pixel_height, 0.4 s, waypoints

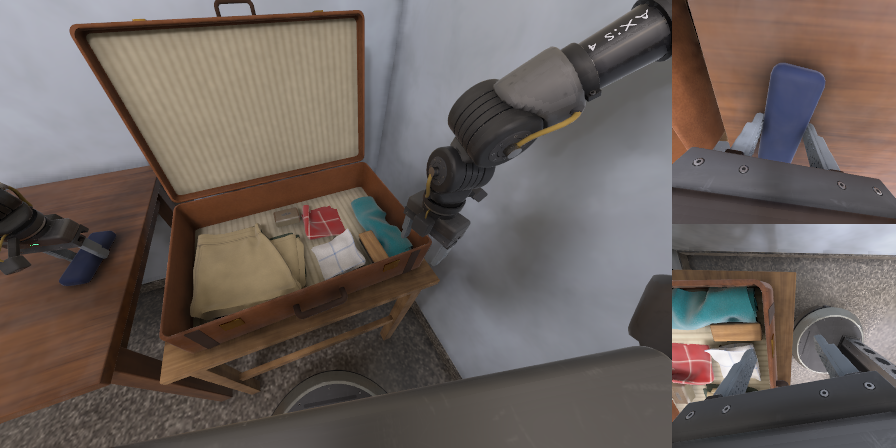R 192 416 298, -1 100 -1, 56 0 -83, 81. L -607 462 304, -3 98 17, -98 0 -18, 54. Base. Head -9 49. Camera 603, 0 75 66, 100 0 0

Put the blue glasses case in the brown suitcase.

R420245187 L081250159500500500490 B500500500
